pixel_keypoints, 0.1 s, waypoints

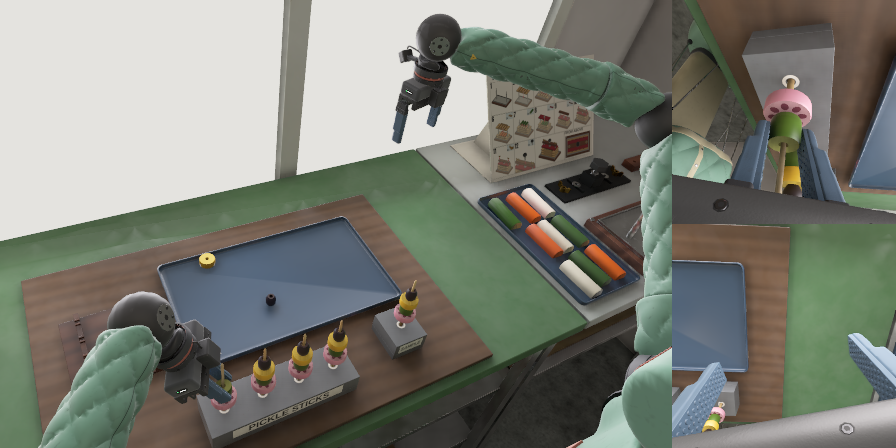R 176 -212 1166, -12 73 67, 72 -40 56, 110. L -187 269 867, 39 63 67, -12 -69 71, 26. Base. Camera 1809, 12 -73 -67

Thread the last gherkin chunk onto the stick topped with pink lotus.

R590283500558370500595344500 L345696505387728503386762507 B500500500
